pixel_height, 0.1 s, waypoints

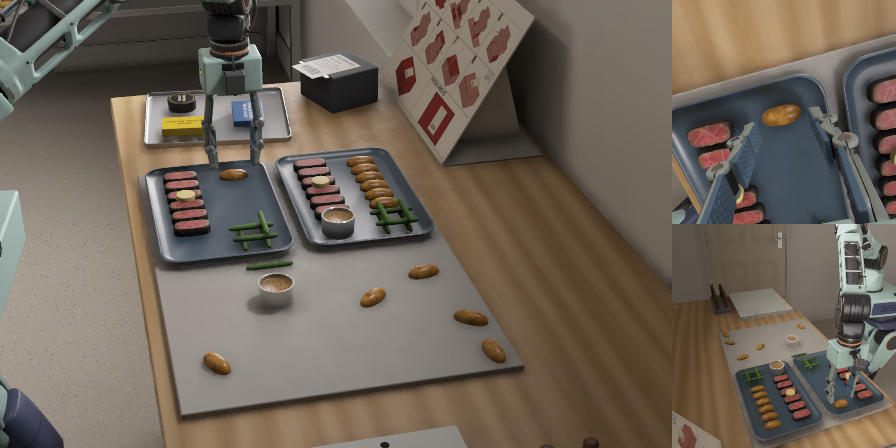R -168 832 1696, 0 100 1, 97 0 23, 57. Base. Camera 894, 0 50 87, 100 0 0

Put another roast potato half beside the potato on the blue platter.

R242148080499499500500 B500500500
